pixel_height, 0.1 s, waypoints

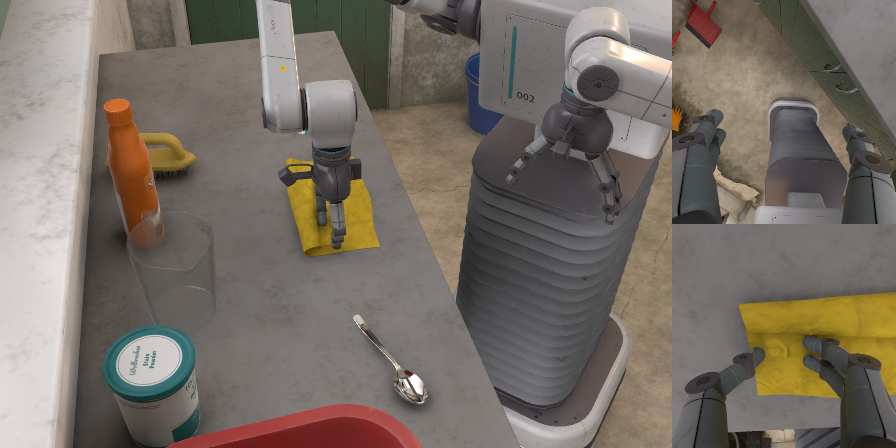R -12 824 953, 0 100 1, -19 -1 98, 41, tips 0 -30 145, 12 28 147, -12 29 147. L 320 680 862, 0 100 0, -84 0 55, 126, tips 0 75 145, 12 -74 147, -12 -74 147. Camera 843, -1 65 76, 100 1 0

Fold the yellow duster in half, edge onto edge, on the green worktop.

R331226019500499500488t500506500i500494500m500494500 L561192163500500500500
